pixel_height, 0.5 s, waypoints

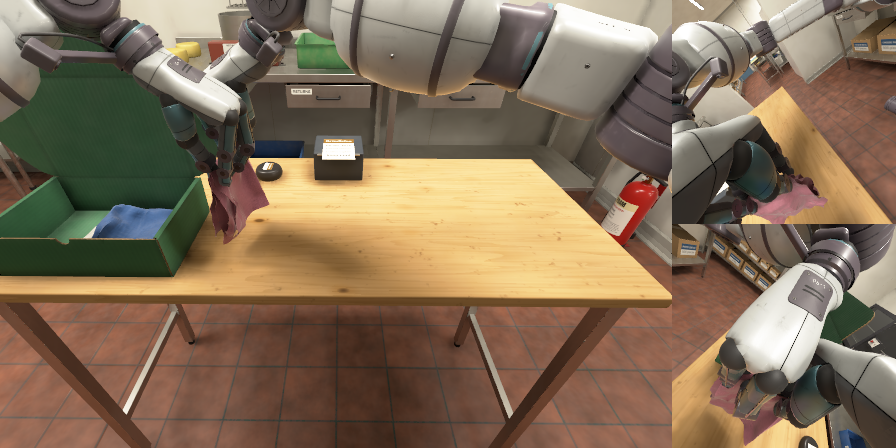R -179 239 532, 0 99 14, -99 -2 14, 0, tips 22 45 154, 31 62 155, 6 59 154. L -174 239 447, 0 100 9, -100 0 1, 0, tips 19 -46 154, 30 -63 155, 4 -62 154. Base. Head 0 37. Camera 411, 0 60 80, 100 0 0

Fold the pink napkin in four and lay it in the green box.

R196149168500500500500t503535485i497476489m501491495 L181173168500500500500t507465484i498524489m502510494 B500500500
